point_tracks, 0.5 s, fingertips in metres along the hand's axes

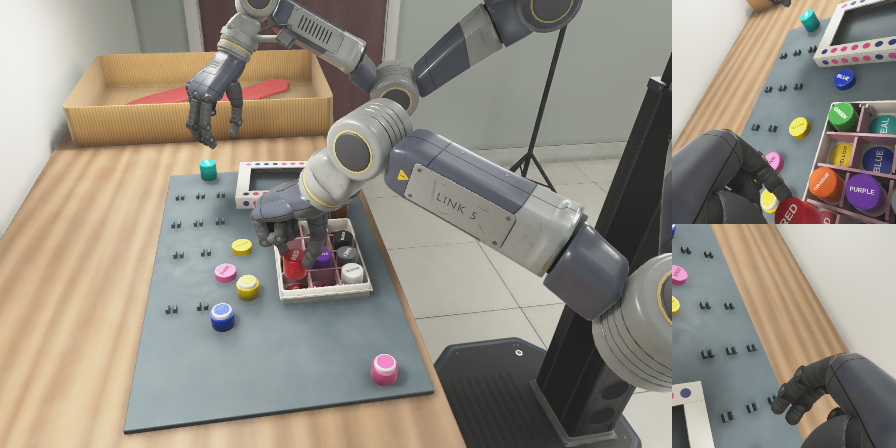R -205 -160 920, -3 82 57, -65 42 -63, 40, tips 15 19 124, 24 74 125, 6 74 125, -9 40 66, -21 39 59. L -54 39 691, -2 82 57, 81 35 -46, 15, tips 14 -26 124, 15 -67 125, 6 -45 63, -10 -43 56, -22 -42 51. Base. Camera 513, 3 -82 -57
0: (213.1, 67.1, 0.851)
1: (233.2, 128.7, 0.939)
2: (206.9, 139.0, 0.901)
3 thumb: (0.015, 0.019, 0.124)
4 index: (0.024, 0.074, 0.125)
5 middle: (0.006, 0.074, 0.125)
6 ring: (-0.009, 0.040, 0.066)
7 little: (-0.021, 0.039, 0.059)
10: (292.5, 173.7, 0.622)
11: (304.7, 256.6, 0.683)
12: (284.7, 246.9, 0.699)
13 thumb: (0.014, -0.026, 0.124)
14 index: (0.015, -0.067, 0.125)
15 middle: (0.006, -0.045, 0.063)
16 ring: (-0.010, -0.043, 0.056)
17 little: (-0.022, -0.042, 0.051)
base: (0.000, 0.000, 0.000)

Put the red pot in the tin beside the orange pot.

0: (213.0, 67.1, 0.851)
1: (233.2, 128.7, 0.939)
2: (206.9, 139.1, 0.901)
6 ring: (-0.010, 0.041, 0.066)
10: (292.9, 180.0, 0.629)
11: (300.7, 259.5, 0.693)
12: (289.1, 253.8, 0.702)
13 thumb: (0.015, -0.037, 0.121)
14 index: (0.016, -0.056, 0.122)
17 little: (-0.021, -0.041, 0.051)
